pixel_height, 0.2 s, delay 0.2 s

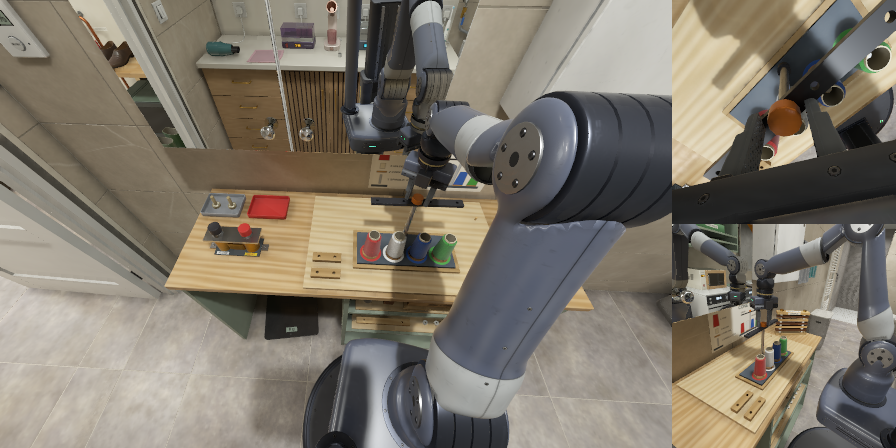R 220 497 459, 0 100 0, 85 0 -52, 41. Base. Camera 718, 0 80 60, 100 0 0

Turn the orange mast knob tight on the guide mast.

R417197221500559500480 B500500500
